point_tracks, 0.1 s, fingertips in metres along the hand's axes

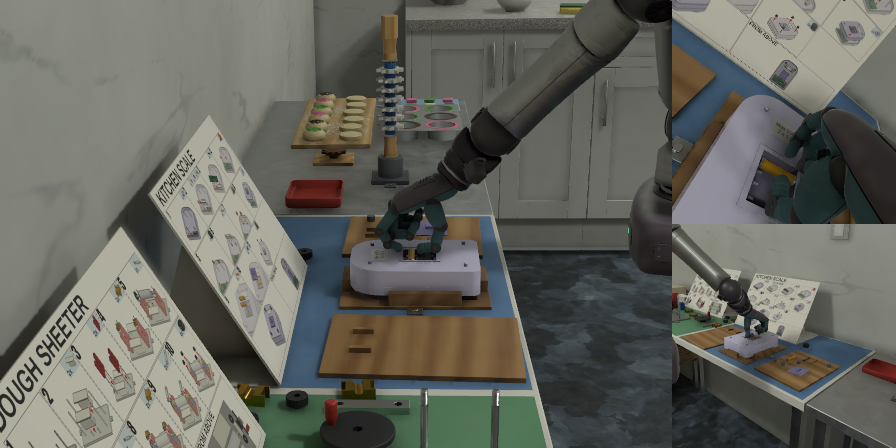R 116 48 1641, -5 94 34, -99 -9 9, 10, tips 18 30 105, 17 67 107, 6 43 74, -10 40 65, -22 39 58. Base. Camera 641, -2 -94 -33
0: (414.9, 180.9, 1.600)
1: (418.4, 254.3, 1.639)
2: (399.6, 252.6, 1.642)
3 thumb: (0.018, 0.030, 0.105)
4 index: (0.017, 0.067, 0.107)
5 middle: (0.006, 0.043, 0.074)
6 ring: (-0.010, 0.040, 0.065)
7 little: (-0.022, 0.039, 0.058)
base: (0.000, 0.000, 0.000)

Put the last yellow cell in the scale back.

0: (414.6, 171.1, 1.599)
1: (417.1, 244.7, 1.639)
2: (400.8, 243.0, 1.642)
3 thumb: (0.018, 0.028, 0.106)
4 index: (0.017, 0.066, 0.108)
5 middle: (0.006, 0.043, 0.075)
6 ring: (-0.010, 0.040, 0.066)
7 little: (-0.022, 0.039, 0.059)
